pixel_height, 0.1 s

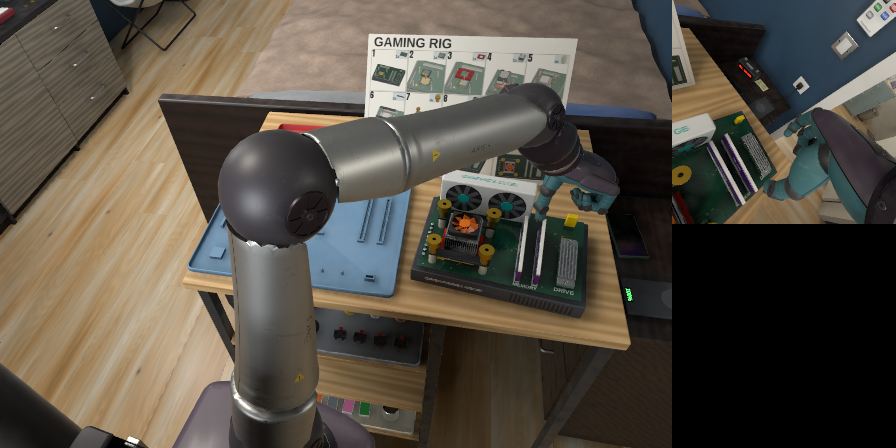R 313 575 536, 0 100 0, 98 0 18, 47, tips 15 4 124, 15 89 125, 6 43 74, -10 40 66, -21 39 59. Base. Camera 774, -6 73 68, 100 8 0

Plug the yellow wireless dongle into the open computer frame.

done
